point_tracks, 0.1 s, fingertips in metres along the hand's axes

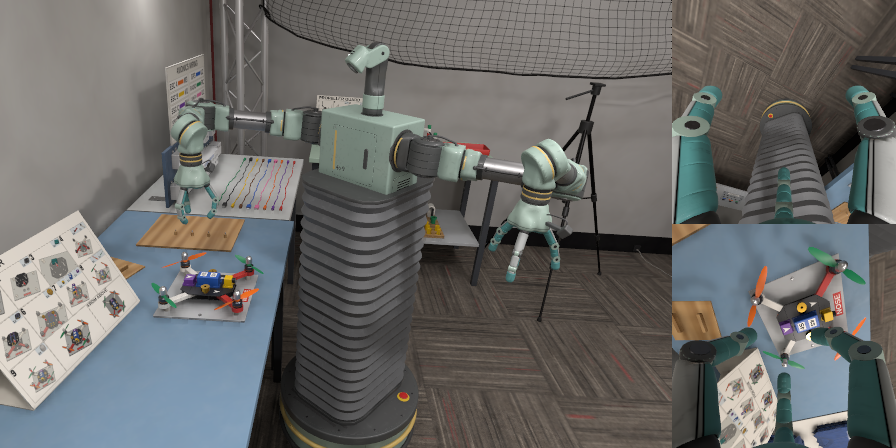R -405 -29 1397, -6 91 40, 63 35 -69, 69, tips 0 -43 147, 37 21 147, -37 21 146. L 418 86 1115, -7 91 41, -52 32 -79, 142, tips 0 82 147, 71 -41 147, -71 -41 147. Base. Camera 810, 6 -91 -41
0: (190.8, 172.9, 1.348)
1: (186.7, 207.8, 1.428)
2: (200.1, 218.4, 1.366)
3 thumb: (0.000, -0.043, 0.147)
4 index: (0.037, 0.021, 0.147)
5 middle: (-0.037, 0.021, 0.146)
10: (530.4, 212.3, 1.066)
11: (509.7, 274.9, 1.051)
12: (526.0, 248.0, 1.179)
13 thumb: (0.000, 0.082, 0.147)
14 index: (0.071, -0.041, 0.147)
15 middle: (-0.071, -0.041, 0.147)
base: (0.000, 0.000, 0.000)

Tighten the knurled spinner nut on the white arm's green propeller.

done
